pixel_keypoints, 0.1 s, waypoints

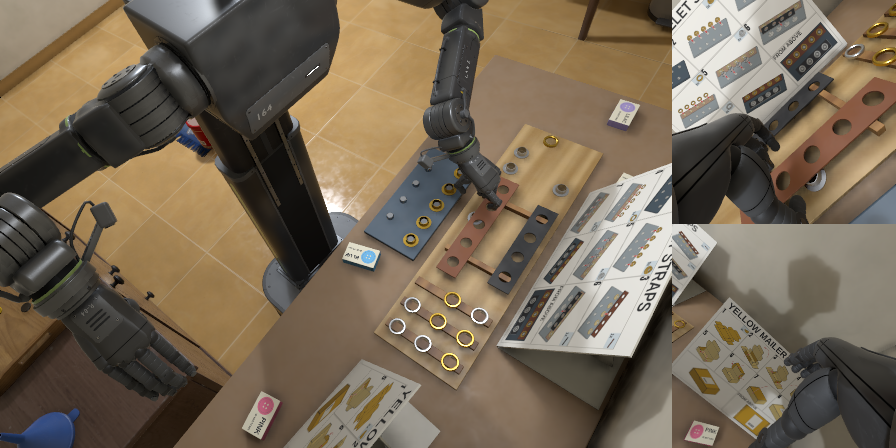R -208 146 540, 17 51 84, 72 52 -46, 81, tips 13 -10 103, 18 89 104, 3 90 105, -11 90 102, -24 88 86. L 300 -50 966, 14 52 84, -73 -51 45, 35, tips 12 -7 93, 12 -72 94, 6 -37 62, -8 -34 55, -18 -33 50. Base. Camera 1690, -17 -51 -84

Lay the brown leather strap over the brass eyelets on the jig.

R266628501305641500350722500 L647445501631485499651501503t501500500i500500500m500500500r500500500l500500500 B500500500
